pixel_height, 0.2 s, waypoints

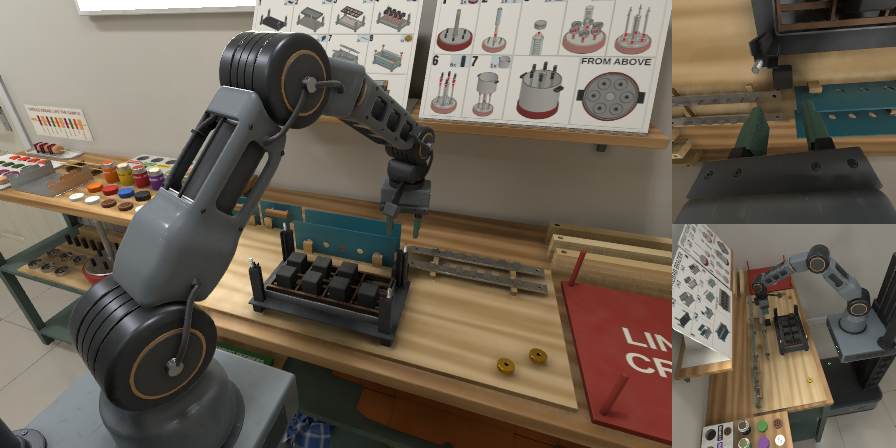R 132 416 664, 0 100 0, -97 0 24, 43. Base. Camera 560, -1 52 85, 100 3 0

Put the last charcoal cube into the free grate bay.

R402233126500511500500 B500500500
